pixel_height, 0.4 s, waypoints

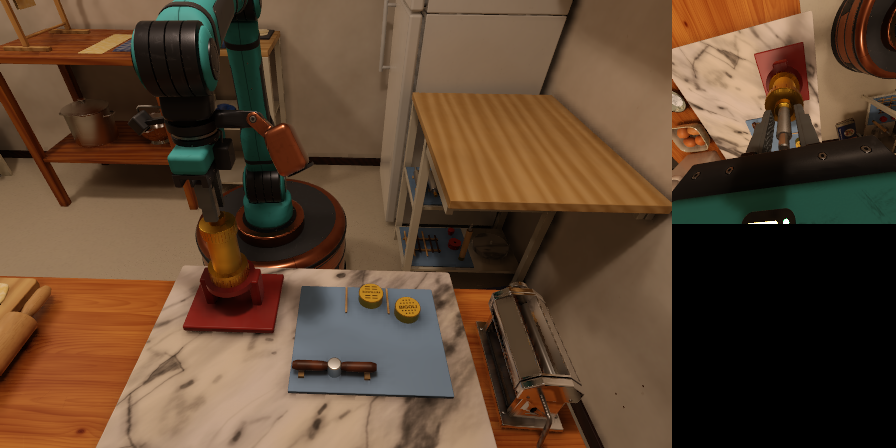R -192 360 478, 0 100 0, 1 0 100, 29. Camera 628, 0 64 77, 100 -1 0

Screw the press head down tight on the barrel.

R213206268501385500500
